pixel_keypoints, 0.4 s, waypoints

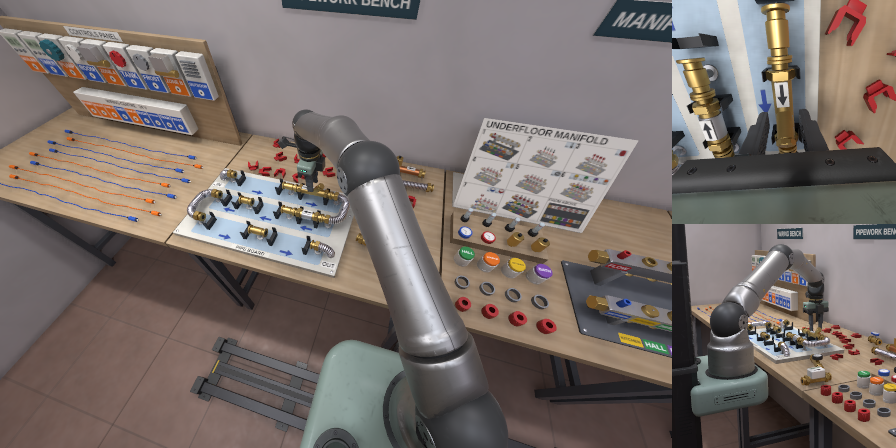R -81 -138 868, 0 59 81, 27 -77 57, 35. Base. Camera 709, 0 -59 -81

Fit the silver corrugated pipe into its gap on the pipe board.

R486370447484426448490407457
